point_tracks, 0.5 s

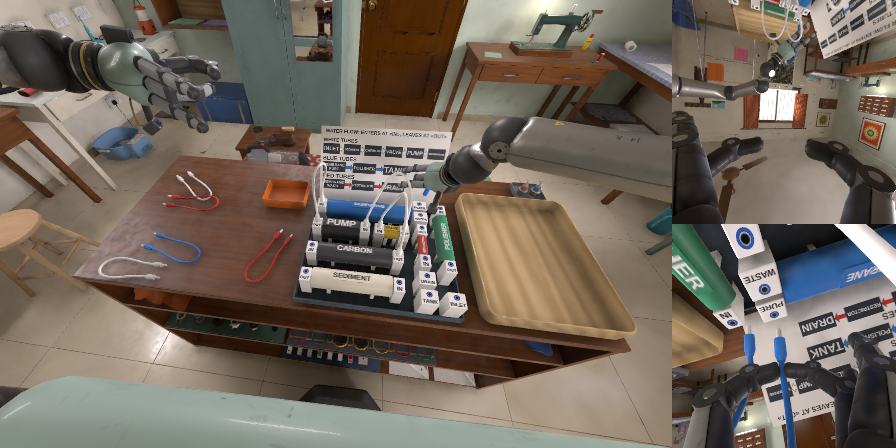R 270 -112 723, 1 2 100, -95 -31 2, 2, tips 0 -13 129, 23 78 145, 0 7 131, -23 78 145. L -189 -226 393, 98 1 21, -13 -76 64, 42, tips 0 31 129, 23 -100 132, 0 -29 131, -23 -100 131. Base. Head 6 50. Camera 1475, 0 -63 -77
0: (445.3, 176.0, 0.603)
1: (431.0, 185.9, 0.723)
2: (423.9, 183.6, 0.723)
3: (0.000, -0.013, 0.129)
4: (0.023, 0.078, 0.145)
5: (0.000, 0.007, 0.131)
6: (-0.023, 0.078, 0.145)
10: (128.6, 70.4, 0.368)
11: (219.2, 73.5, 0.413)
12: (212.5, 88.9, 0.373)
13: (0.000, 0.031, 0.129)
14: (0.023, -0.100, 0.132)
15: (0.000, -0.029, 0.131)
16: (-0.023, -0.100, 0.131)
base: (0.000, 0.000, 0.000)
head: (0.097, 0.881)

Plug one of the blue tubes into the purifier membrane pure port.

0: (440.1, 180.3, 0.633)
1: (427.2, 189.8, 0.753)
2: (420.8, 188.3, 0.753)
3: (0.000, -0.005, 0.124)
5: (0.000, -0.005, 0.124)
6: (-0.023, 0.077, 0.145)
10: (128.9, 70.6, 0.368)
11: (219.2, 73.7, 0.414)
12: (212.5, 89.0, 0.374)
14: (0.023, -0.103, 0.128)
16: (-0.023, -0.103, 0.129)
